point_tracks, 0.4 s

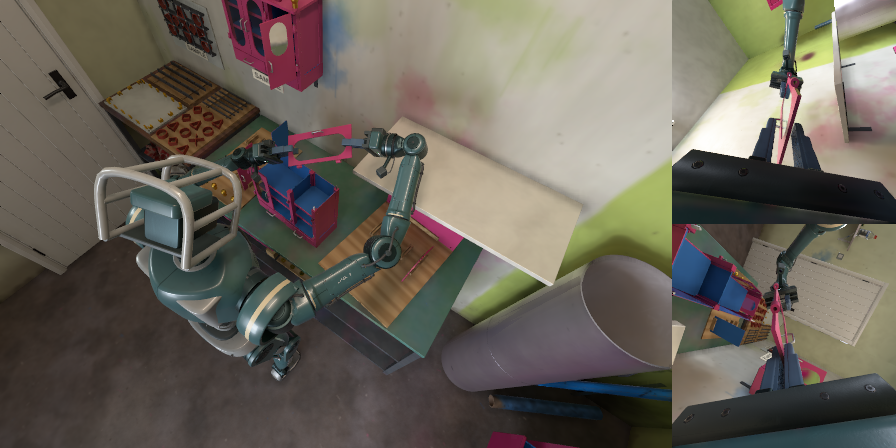R 33 -246 947, -89 -17 43, -43 -5 -90, 4. L -144 -244 1027, 91 -4 -42, 42 4 90, 23. Base. Camera 1234, 3 -51 -86
0: (383.7, 144.4, 0.895)
1: (347.5, 143.0, 0.957)
2: (344.4, 140.8, 0.936)
10: (261.7, 154.0, 1.077)
11: (294.6, 150.6, 1.046)
12: (287.5, 147.3, 1.008)
base: (0.000, 0.000, 0.000)

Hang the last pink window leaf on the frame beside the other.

0: (383.8, 144.4, 0.895)
1: (347.2, 142.6, 0.955)
2: (344.7, 140.8, 0.937)
10: (248.4, 155.5, 1.096)
11: (280.8, 152.3, 1.068)
12: (273.6, 148.9, 1.029)
